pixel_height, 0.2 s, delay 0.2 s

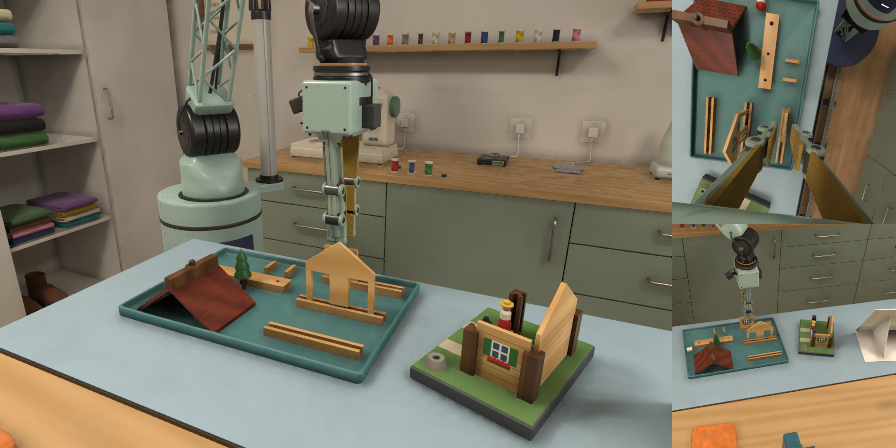R 9 264 759, 0 100 0, 42 0 91, 26. Base. Camera 382, 0 32 95, 100 0 0

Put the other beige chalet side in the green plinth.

R340236096 B500500500
